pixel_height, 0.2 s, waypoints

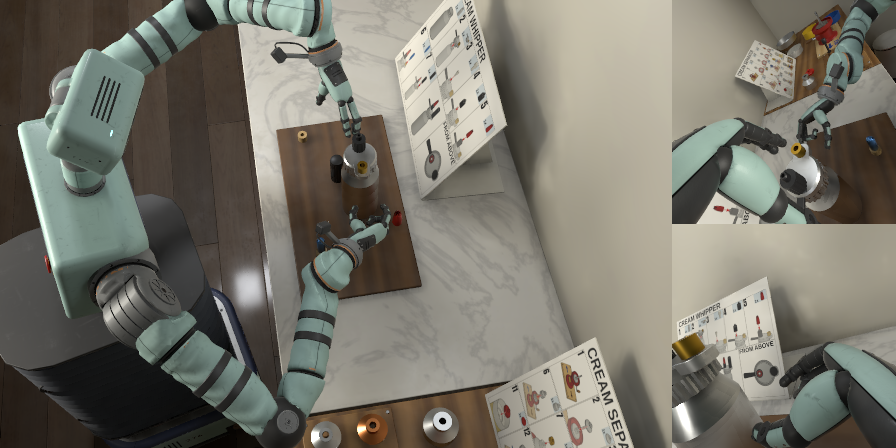R 35 1331 763, -5 36 93, 100 0 5, 29, tips 13 11 105, 13 67 105, 5 37 63. L -32 1173 882, -8 99 -8, -64 1 77, 81, tips 13 10 104, 20 -87 105, 5 -89 105. Base. Camera 1469, -2 88 48, 100 3 0

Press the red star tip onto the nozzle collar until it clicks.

R375216124488503500496t500499500i500499500m500500500 L325114285492465507500t500501500i500497499m500499500 B500500500
